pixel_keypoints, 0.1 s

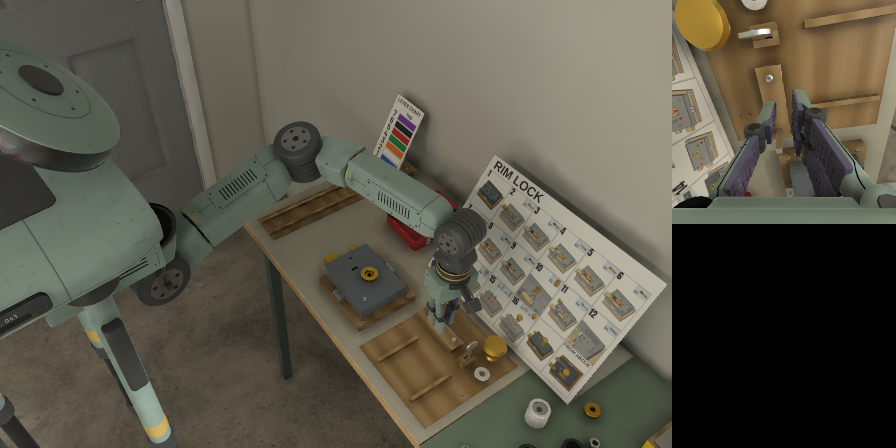R 213 188 1245, 0 70 71, -91 30 -29, 16. Base. Camera 1106, -1 -70 -72

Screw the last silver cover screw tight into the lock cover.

R621589498619638501607654496 B500500500
